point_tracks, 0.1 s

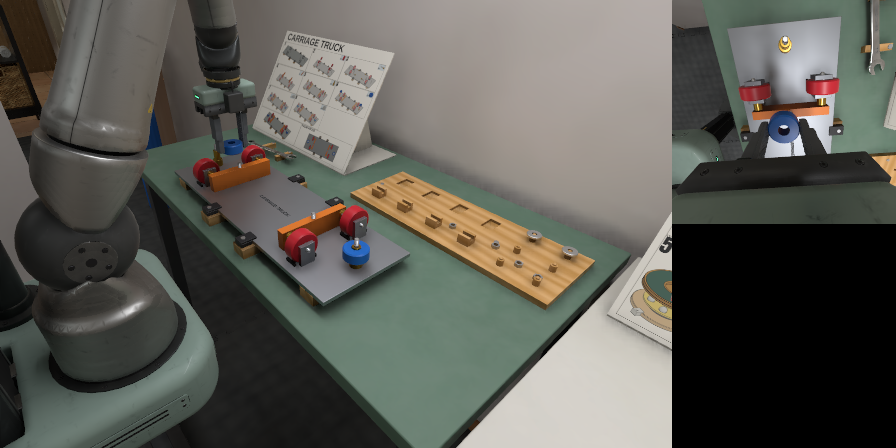R -217 -167 854, -1 84 54, 77 -34 54, 42. Base. Camera 423, 1 -84 -55
0: (222.8, 83.8, 0.788)
1: (217.0, 146.4, 0.837)
2: (244.2, 139.3, 0.871)
base: (0.000, 0.000, 0.000)

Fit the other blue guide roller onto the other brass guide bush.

0: (212.8, 76.8, 0.824)
1: (209.7, 136.7, 0.875)
2: (232.4, 131.1, 0.904)
